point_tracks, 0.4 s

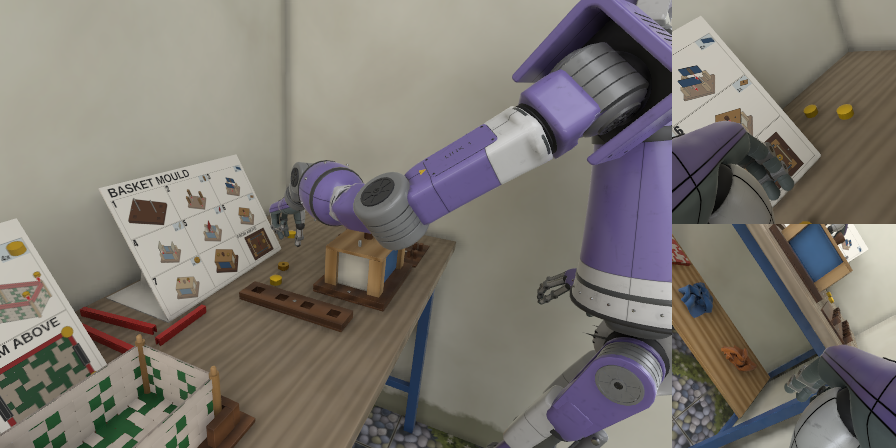R 581 207 1018, -10 74 66, -95 -27 16, 96, tips 15 -12 123, 21 106 124, 4 106 125, -13 107 122. L -116 34 1032, 0 88 47, 68 35 -65, 43, tips 15 -18 124, 23 -76 125, 6 -76 125, -10 -40 66. Base. Camera 1303, 4 -93 -36
0: (589.3, 273.5, 0.938)
1: (589.0, 311.7, 1.008)
2: (541.2, 297.9, 1.027)
3: (0.015, -0.012, 0.123)
4: (0.021, 0.106, 0.124)
5: (0.004, 0.106, 0.125)
6: (-0.013, 0.107, 0.122)
10: (287.2, 193.2, 0.975)
11: (297.3, 240.8, 1.011)
12: (282.4, 231.7, 1.052)
13: (0.015, -0.018, 0.124)
14: (0.023, -0.076, 0.125)
15: (0.006, -0.076, 0.125)
16: (-0.010, -0.040, 0.066)
base: (0.000, 0.000, 0.000)

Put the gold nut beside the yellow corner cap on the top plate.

0: (589.3, 273.4, 0.938)
1: (588.9, 311.6, 1.009)
2: (541.1, 297.8, 1.027)
10: (282.9, 203.8, 1.002)
11: (287.8, 251.9, 1.026)
12: (276.6, 241.9, 1.073)
14: (0.023, -0.075, 0.125)
15: (0.006, -0.075, 0.125)
16: (-0.010, -0.041, 0.065)
